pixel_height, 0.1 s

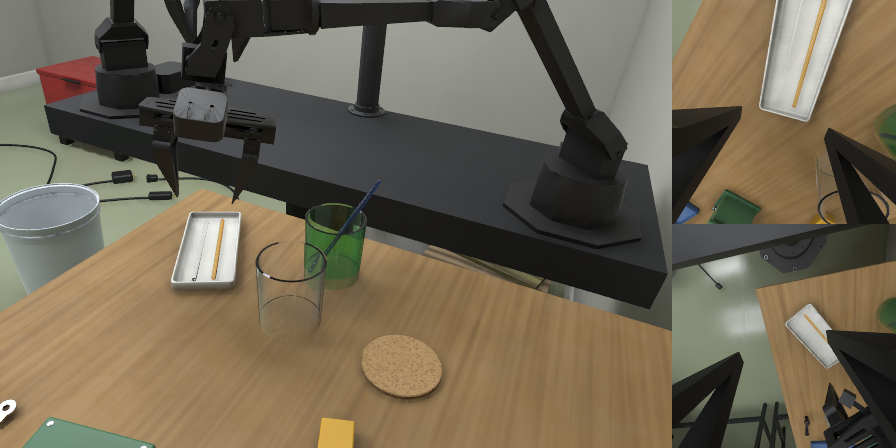R -161 165 723, -6 100 -1, 93 6 -36, 66. L -143 297 547, -12 99 -9, 99 13 8, 66. Camera 420, 3 52 85, 100 -6 0

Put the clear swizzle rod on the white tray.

done
